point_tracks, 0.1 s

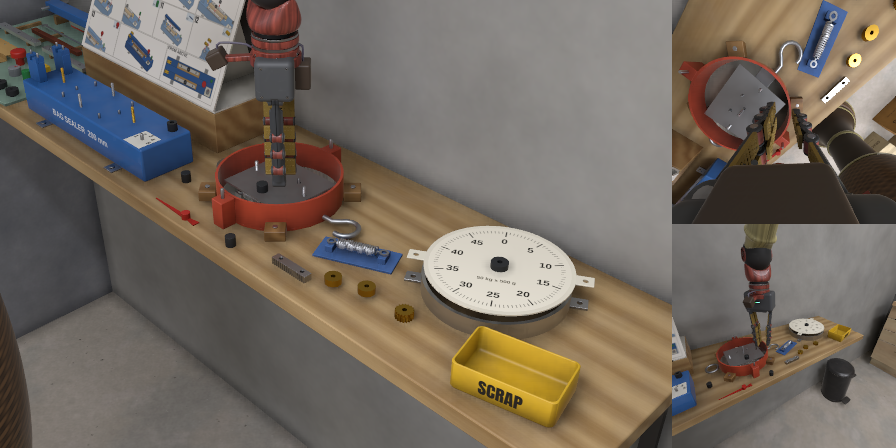R -81 -82 1260, 0 84 54, -1 54 -84, 26. Camera 723, 0 -84 -55
0: (276.0, 89.4, 1.196)
1: (279.6, 158.8, 1.279)
2: (277.7, 174.0, 1.241)

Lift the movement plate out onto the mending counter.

0: (267.3, 82.3, 1.217)
1: (277.7, 151.6, 1.299)
2: (261.9, 164.8, 1.265)
